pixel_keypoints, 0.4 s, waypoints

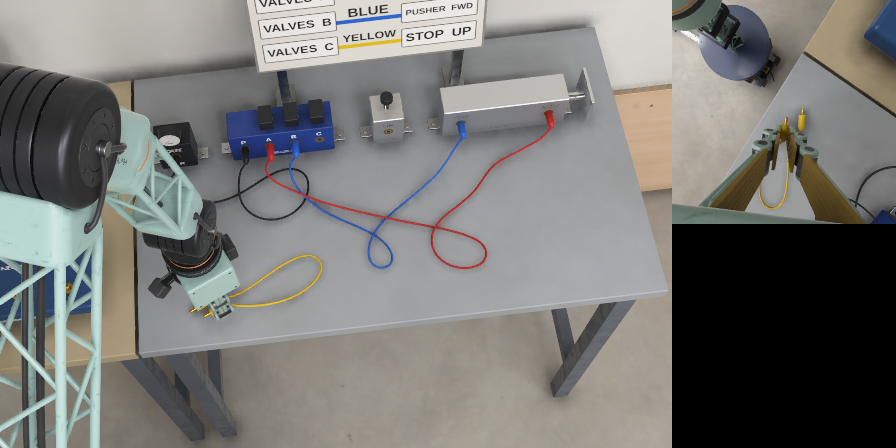R -207 140 1624, 5 42 91, -52 -77 38, 12. Camera 2426, -4 -42 -90

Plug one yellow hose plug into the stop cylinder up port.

R419510504428560505427544503
